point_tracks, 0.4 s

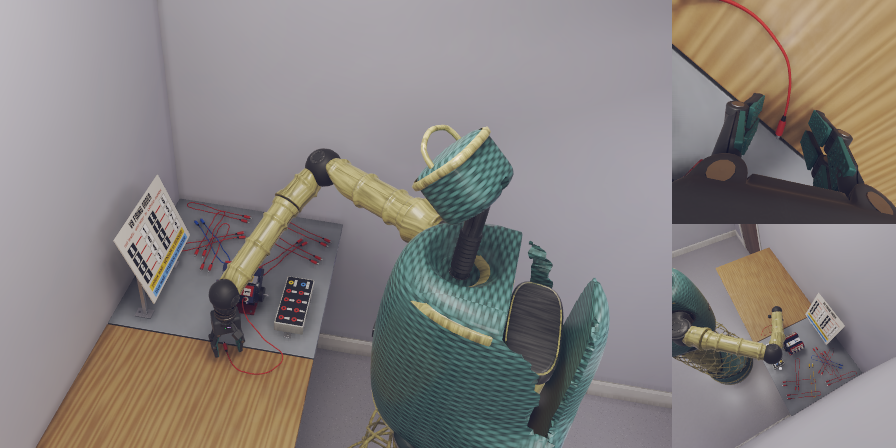R -336 374 1829, -8 75 65, -93 17 -32, 60. Base. Camera 1534, 8 -76 -65
0: (224.7, 319.0, 1.750)
1: (239.0, 341.2, 1.841)
2: (213.2, 347.3, 1.816)
base: (0.000, 0.000, 0.000)

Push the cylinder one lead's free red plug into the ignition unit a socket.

0: (225.4, 318.6, 1.752)
1: (239.6, 340.9, 1.843)
2: (213.8, 346.9, 1.817)
base: (0.000, 0.000, -0.001)
